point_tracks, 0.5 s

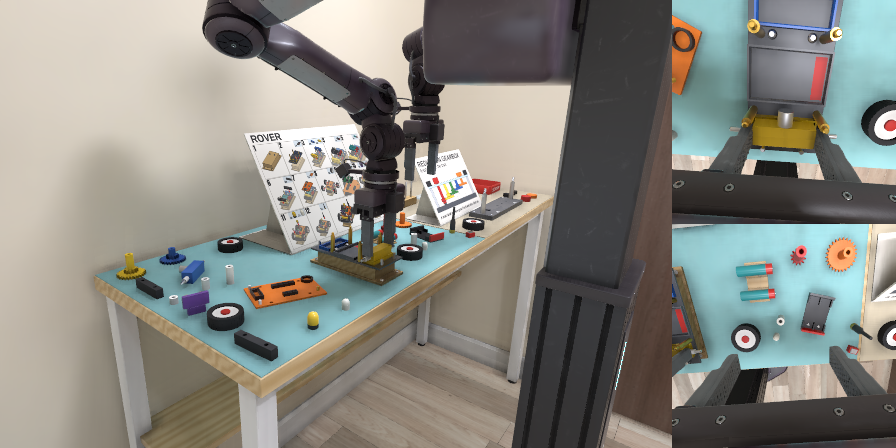R 200 -122 1035, -1 96 28, 64 -21 74, 93. L 86 43 885, 0 96 29, 64 -22 73, 63. Base. Camera 364, 1 -96 -29
0: (423.2, 119.0, 1.001)
1: (407.4, 174.5, 0.993)
2: (431.3, 168.4, 1.077)
10: (379.5, 185.9, 0.850)
11: (388.9, 239.2, 0.916)
12: (365.3, 249.8, 0.855)
base: (0.000, 0.000, 0.000)

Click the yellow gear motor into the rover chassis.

0: (423.1, 119.1, 1.001)
1: (407.4, 174.5, 0.993)
2: (431.3, 168.4, 1.077)
10: (379.2, 180.9, 0.847)
11: (390.6, 233.9, 0.918)
12: (362.7, 246.0, 0.846)
